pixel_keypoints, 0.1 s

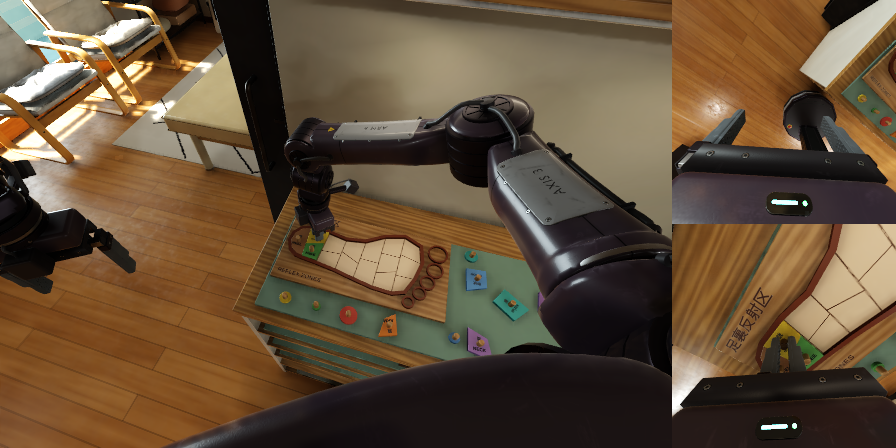R -47 24 768, 0 58 81, 42 74 -53, 11. L -385 78 467, 0 58 81, 96 -23 17, 110. Base. Camera 681, 0 -58 -81

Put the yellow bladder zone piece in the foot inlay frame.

R478468501477503506484524496 L186508500296557501205590500 B500500500
